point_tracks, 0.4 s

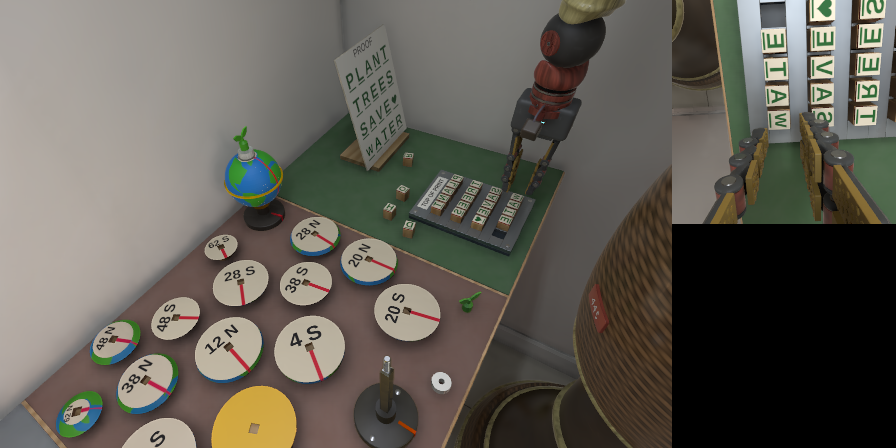R 366 -85 784, 7 68 73, -82 -37 43, 29. Base. Camera 602, -8 -69 -72
0: (538.5, 128.2, 0.697)
1: (533.0, 184.2, 0.774)
2: (507.6, 176.1, 0.795)
base: (0.000, 0.000, 0.000)

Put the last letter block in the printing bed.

0: (497.1, 109.1, 0.728)
1: (496.5, 164.4, 0.806)
2: (472.3, 158.4, 0.825)
